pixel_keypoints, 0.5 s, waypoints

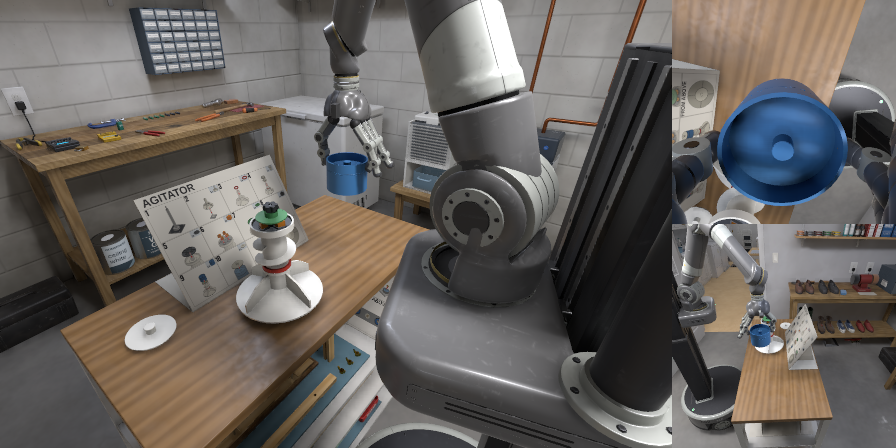R 29 -163 888, 3 87 49, 88 21 -42, 100, tips 0 -64 176, 30 104 173, 0 60 178, -30 95 176. Base. Camera 605, -1 -87 -49

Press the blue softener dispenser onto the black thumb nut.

R448303319434386332474394330t500532497i500503498m500453491r500500500 B500500500
